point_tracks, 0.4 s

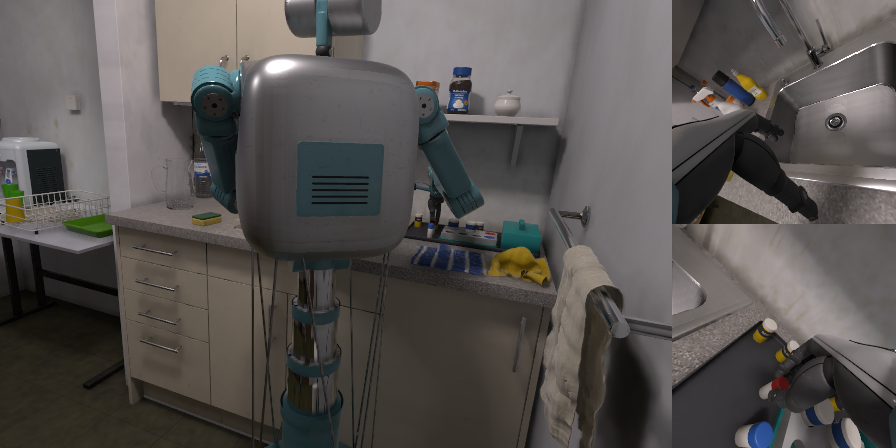R 370 -8 1568, -5 97 25, 37 -21 90, 14, tips 15 31 124, 21 60 126, 4 59 125. L -111 -84 1400, -5 97 25, 26 25 -93, 96, tips 15 12 123, 21 -106 124, 4 -106 125. Base. Camera 706, 5 -97 -25
0: (435.4, 190.0, 1.538)
1: (431.2, 221.9, 1.553)
2: (432.6, 220.1, 1.583)
3: (0.015, 0.031, 0.124)
4: (0.021, 0.060, 0.126)
5: (0.004, 0.059, 0.125)
10: (303.5, 163.1, 1.371)
11: (305.7, 201.8, 1.346)
12: (299.3, 195.2, 1.454)
13: (0.015, 0.012, 0.123)
14: (0.021, -0.106, 0.124)
15: (0.004, -0.106, 0.125)
base: (0.000, 0.000, 0.000)

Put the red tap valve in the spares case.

0: (435.7, 187.3, 1.536)
1: (431.8, 218.9, 1.556)
2: (432.6, 217.9, 1.575)
3: (0.016, 0.040, 0.122)
4: (0.021, 0.053, 0.124)
5: (0.004, 0.057, 0.124)
10: (303.5, 163.1, 1.371)
11: (305.7, 201.9, 1.346)
12: (299.3, 195.2, 1.454)
